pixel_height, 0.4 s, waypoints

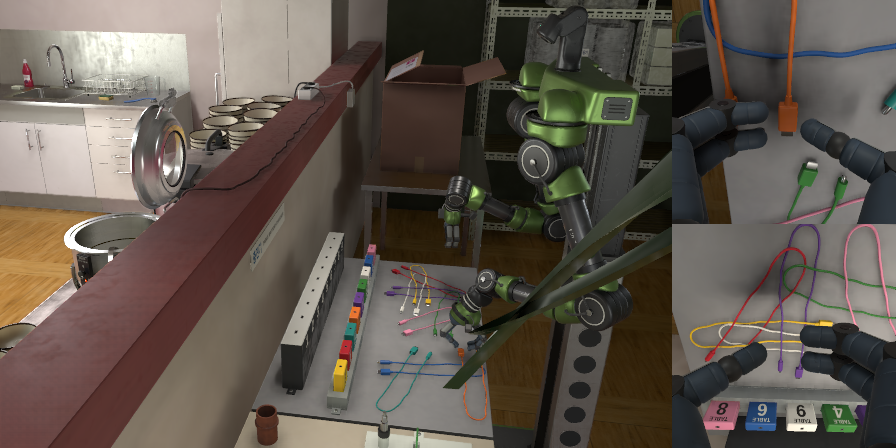R 402 909 1967, -1 100 -2, 1 -2 -100, 25, tips 0 -22 130, 12 20 130, -12 20 130. L 390 1068 1573, 3 100 -1, -99 3 16, 24, tips 0 21 129, 12 -20 130, -12 -20 130. Base. Camera 1097, 0 39 92, 100 -1 0

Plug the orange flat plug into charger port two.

R448244188500500500501t500500500i500501500m500501500 L459355000501496501501t500500500i500500500m500500500
